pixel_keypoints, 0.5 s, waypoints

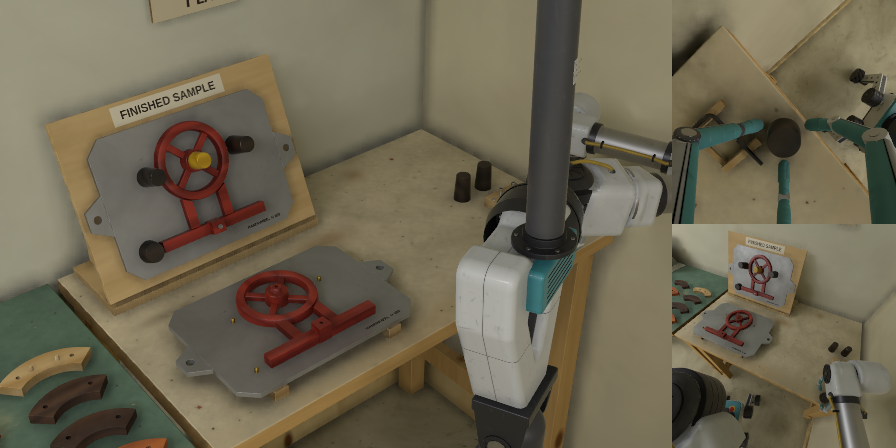R 472 34 1965, 2 83 55, -53 48 -70, 59, tips 0 -36 200, 31 18 199, -31 18 199. Base. Camera 1141, -2 -83 -55

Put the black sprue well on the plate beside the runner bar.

R727450500727512498715534503t500509499i491495499m509495499
